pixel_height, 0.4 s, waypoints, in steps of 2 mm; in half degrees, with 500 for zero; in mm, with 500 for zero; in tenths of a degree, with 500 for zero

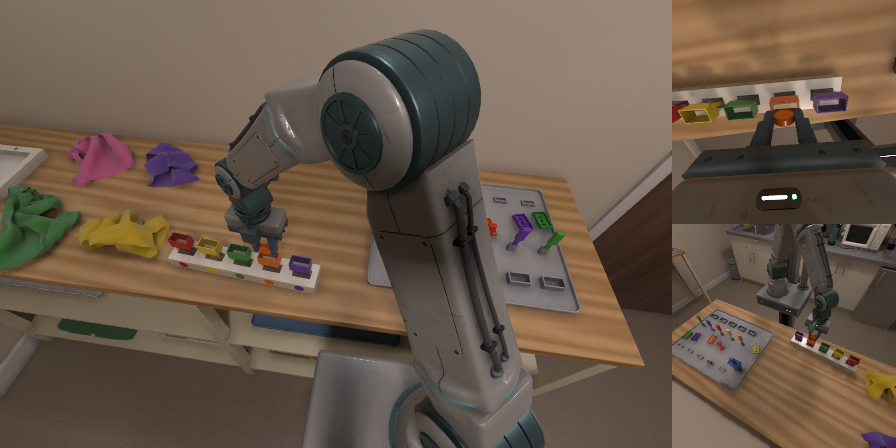R -157 588 389, 0 100 0, 98 0 -22, 30. Base. Camera 1573, 0 79 61, 100 0 0

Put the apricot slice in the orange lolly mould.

R265247491500500500499 B500500500
